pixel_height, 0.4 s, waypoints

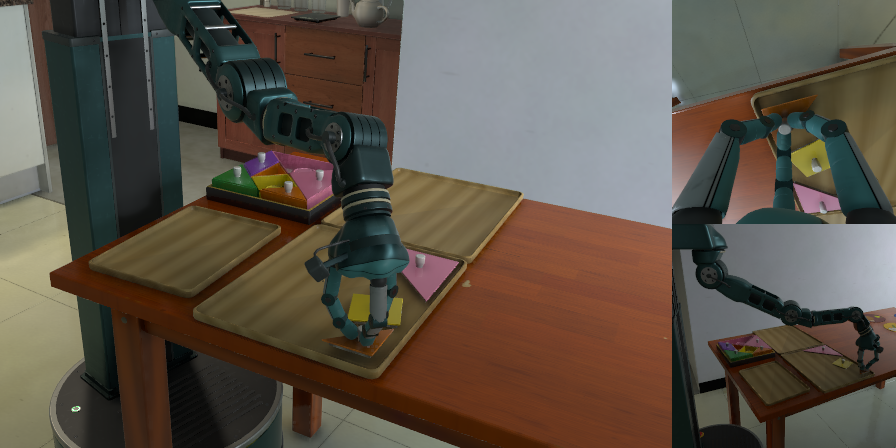R 54 486 774, 0 100 0, -29 0 96, 10, tips 0 -12 152, 12 7 152, -12 7 152. Base. Camera 530, 1 40 92, 100 -4 0

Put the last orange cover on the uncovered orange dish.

R364298089500500500490t500516491i480488487m520488487 B500500500
